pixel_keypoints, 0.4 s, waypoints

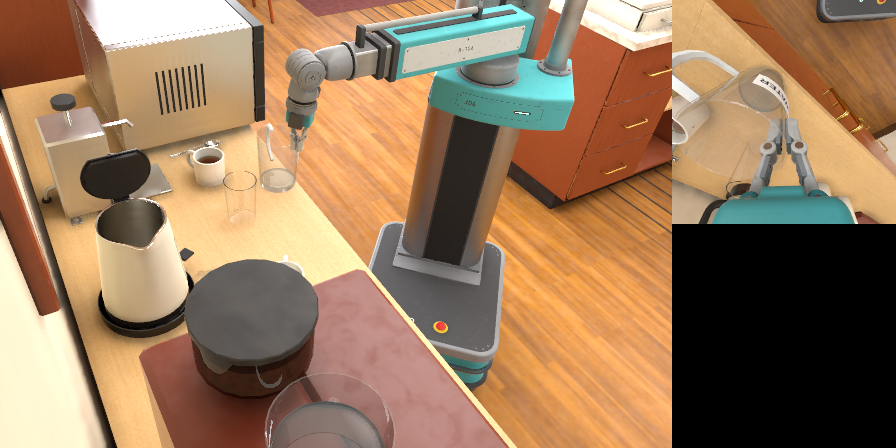R -91 -184 1394, -13 74 66, 96 26 -10, 2. Camera 908, 6 -75 -66

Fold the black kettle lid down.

R465315501449378502472386499
